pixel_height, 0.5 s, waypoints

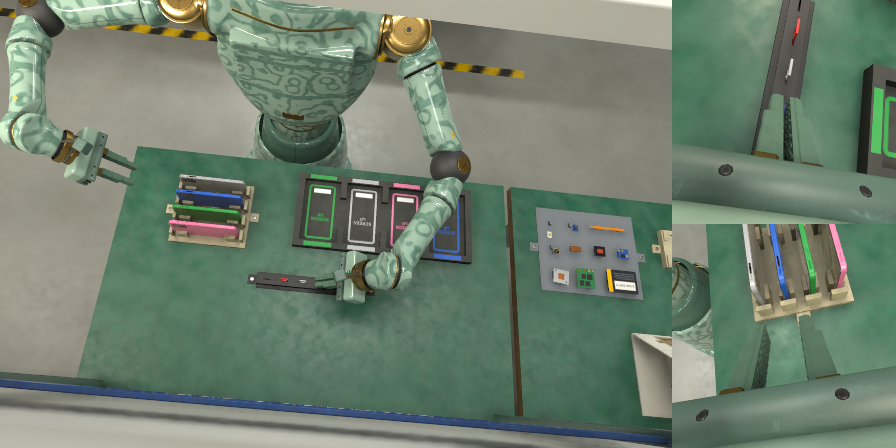R -393 984 472, 70 71 -6, -8 0 -100, 28. L 50 1088 254, -69 73 5, 8 0 100, 4. Base. Camera 1131, 7 94 35, 100 -8 0

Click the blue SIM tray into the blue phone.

R129173147 L321280058500500500496 B500500500
